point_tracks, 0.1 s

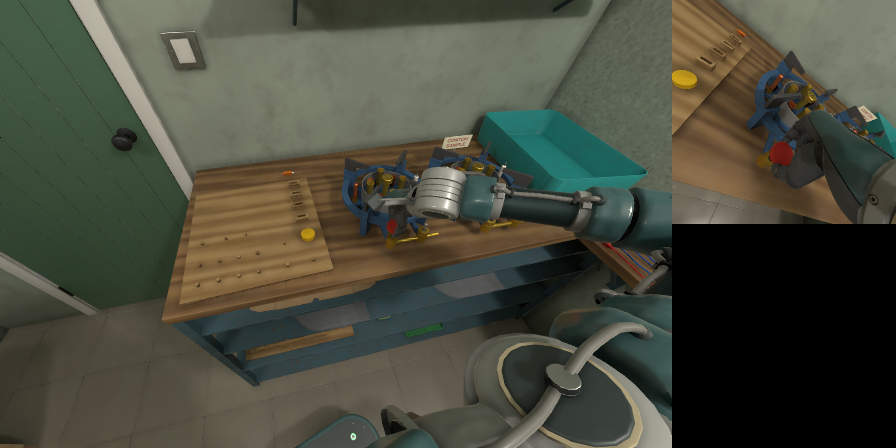R 145 4 630, 0 66 75, -11 -74 66, 18, tips 14 24 124, 14 69 125, 6 45 63, -10 43 56, -22 42 51. Base. Head -28 48. Camera 582, 0 -67 -75
0: (402.9, 187.5, 0.541)
1: (395.2, 230.3, 0.618)
2: (391.3, 219.0, 0.643)
3: (0.014, 0.024, 0.124)
4: (0.014, 0.069, 0.125)
5: (0.006, 0.045, 0.063)
6: (-0.010, 0.043, 0.056)
7: (-0.022, 0.042, 0.051)
base: (0.000, 0.000, 0.000)
head: (-0.488, 0.838)

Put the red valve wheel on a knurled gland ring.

0: (402.3, 190.2, 0.546)
1: (394.0, 230.0, 0.628)
2: (391.6, 223.2, 0.643)
3: (0.017, 0.056, 0.113)
4: (0.020, 0.037, 0.112)
6: (-0.010, 0.042, 0.056)
